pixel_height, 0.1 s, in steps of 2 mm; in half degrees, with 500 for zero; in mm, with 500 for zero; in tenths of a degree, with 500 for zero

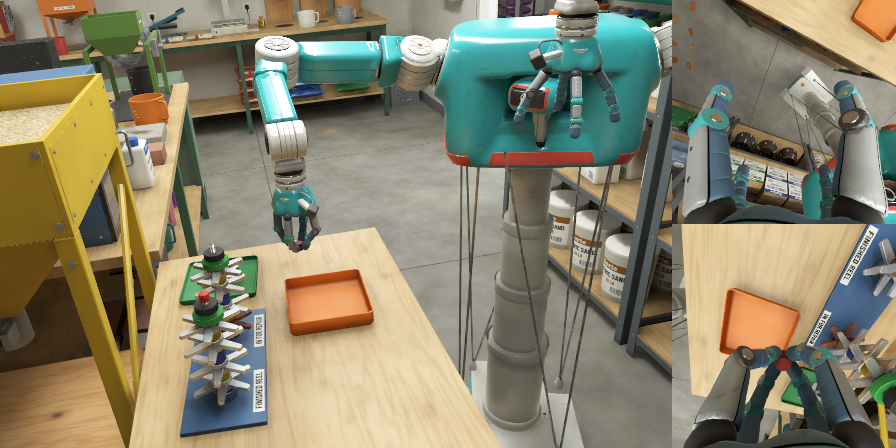R -117 539 979, -1 100 0, -96 -1 29, 11, tips 0 -13 123, 12 0 123, 0 12 123, -13 0 123. L 350 292 893, 0 100 0, -98 0 17, 126, tips 0 73 123, 73 0 123, 0 -73 123, -73 0 123. Base. Camera 1597, -4 46 89, 100 8 0

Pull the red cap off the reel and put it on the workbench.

R321255512500496499489t500512494i484499491m499486492r516499491 L565116652500500500500 B500500500
